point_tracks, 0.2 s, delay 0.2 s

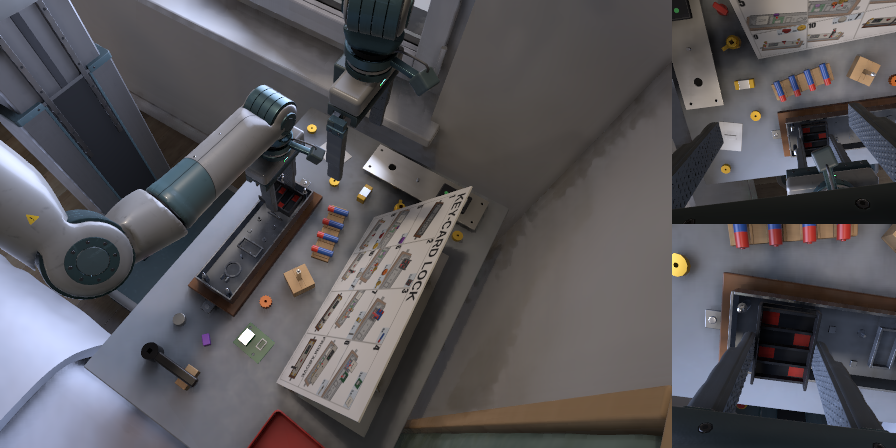R -121 -65 900, -5 45 89, -53 75 -41, 57. L 35 -136 694, -5 45 89, -52 75 -41, 128. Base. Camera 852, 5 -45 -89
0: (275.7, 161.6, 0.793)
1: (289.9, 181.2, 0.915)
2: (269.6, 206.3, 0.884)
10: (363.7, 90.4, 0.587)
11: (332.6, 173.3, 0.664)
12: (376.6, 115.0, 0.725)
base: (0.000, 0.000, 0.000)

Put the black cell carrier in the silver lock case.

0: (276.7, 163.6, 0.799)
1: (289.6, 184.2, 0.920)
2: (271.8, 206.3, 0.892)
10: (363.6, 90.5, 0.587)
11: (332.5, 173.3, 0.664)
12: (376.6, 115.0, 0.725)
